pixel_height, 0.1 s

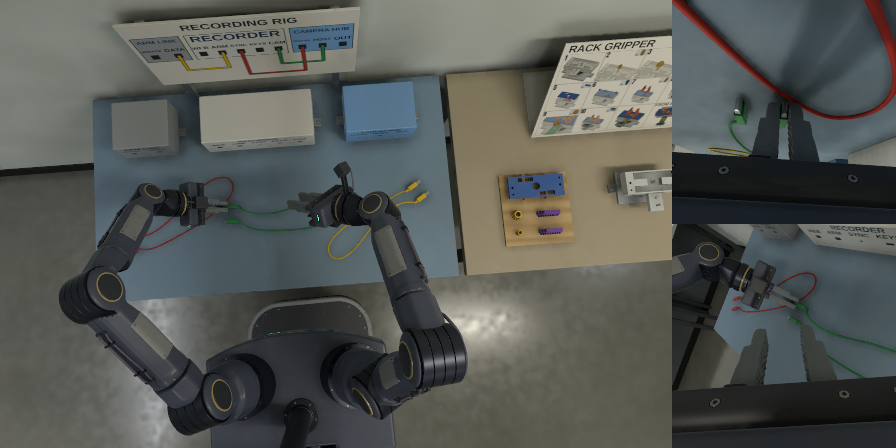R -87 1118 179, -78 59 20, 60 59 55, 29. L -317 1359 201, 65 76 5, -7 -1 100, 8. Base. Camera 1378, 0 99 11, 100 0 0

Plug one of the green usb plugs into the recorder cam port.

R293199253 L221204044505506498492 B500500500
